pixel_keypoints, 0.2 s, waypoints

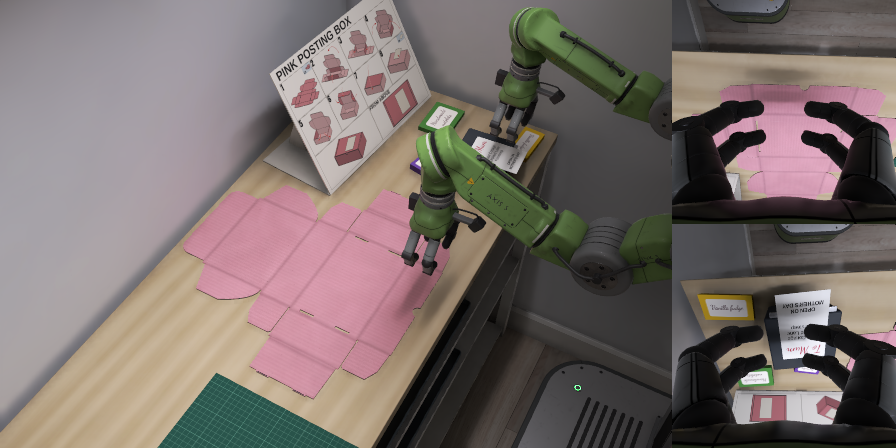R 372 -201 1750, -2 68 73, -51 62 -59, 40, tips 18 -28 131, 18 28 131, -18 28 131, -18 -28 131. L 174 56 1518, 1 68 74, -50 64 -58, 39, tips 18 27 131, 18 -28 130, -18 -28 130, -18 28 130. Base. Camera 1287, 0 -67 -74

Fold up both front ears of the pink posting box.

R683292500679345501668372500i500500500m500500500r500500500 L598477500584562499600527501t500500500i500499500m500499500r500500500
